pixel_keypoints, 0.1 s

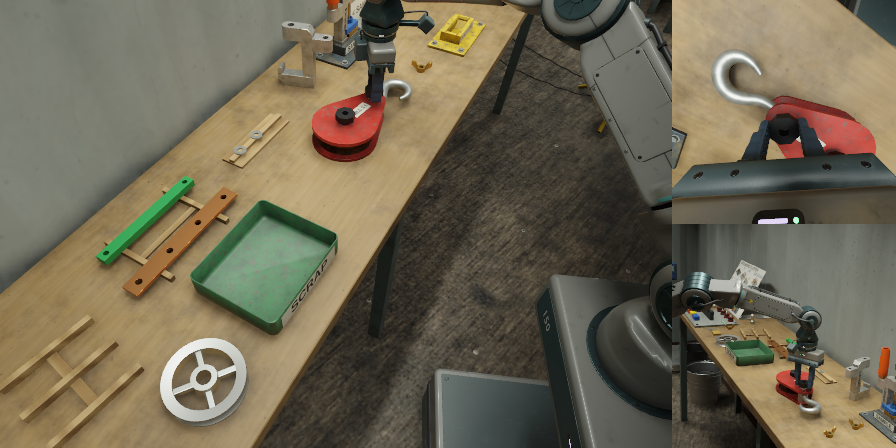R 81 -281 970, -1 63 77, 11 77 -63, 36. Camera 639, 1 -64 -77

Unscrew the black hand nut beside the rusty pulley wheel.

R542220502531292496544308508
